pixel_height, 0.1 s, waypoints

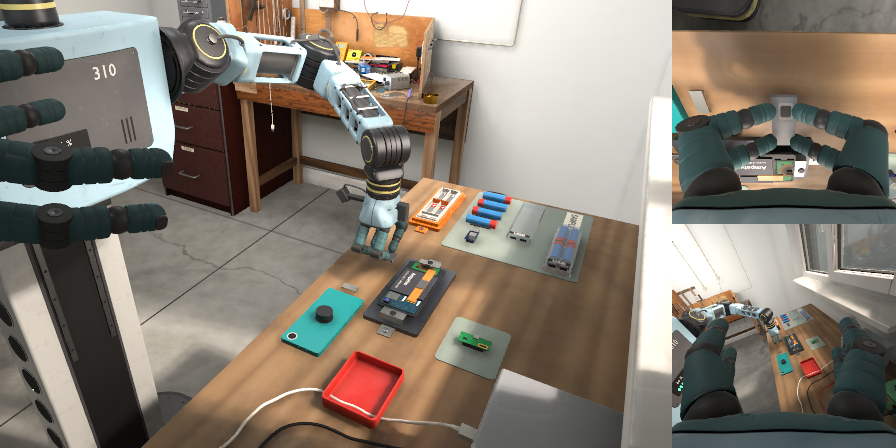R -151 101 290, 66 11 74, 69 28 -66, 112, tips 19 -66 131, 19 66 131, -19 66 131, -19 -66 131. L 86 512 783, 1 100 0, 50 0 87, 13, tips 19 14 109, 19 -15 109, -19 -15 110, -19 14 109. Base. Camera 531, 0 49 87, 100 -1 0

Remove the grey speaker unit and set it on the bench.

R089134430 L375263000500499501487t500485487i500521480m500521480r500479480 B500500500
